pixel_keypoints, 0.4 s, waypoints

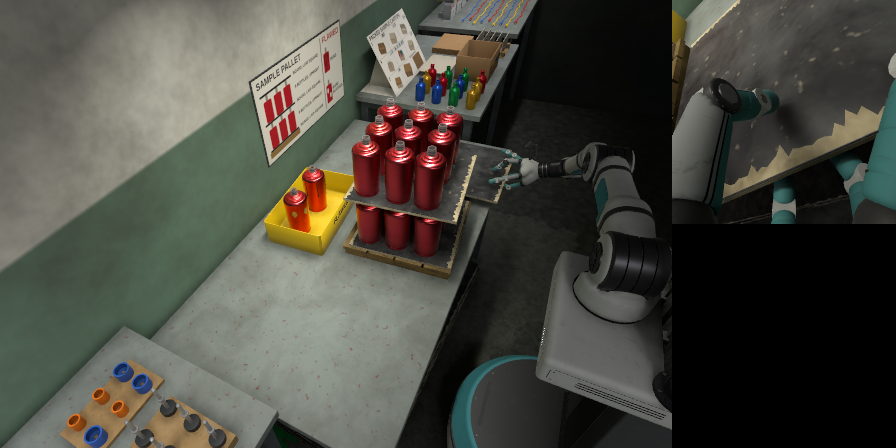R 633 -196 1596, -79 1 61, 39 77 50, 29, tips 0 -20 146, 106 -35 135, 14 19 146, -14 20 146, -101 -33 139. Base. Camera 1040, -8 -72 -69

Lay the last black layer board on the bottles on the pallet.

R689422507655417505657430503t500499500i507498494m500499500r501498501l488496490 B500500500
